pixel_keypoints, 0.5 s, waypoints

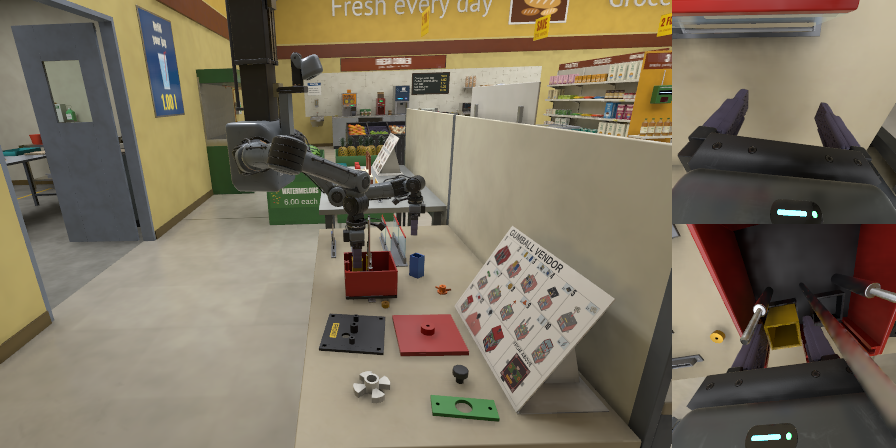R 74 130 1326, 4 95 31, 1 31 -95, 52. L 356 22 1713, 3 95 32, 19 -32 93, 94. Base. Camera 631, -3 -95 -32

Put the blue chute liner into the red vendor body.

R523420453523468455525477453 L577468500 B500500500
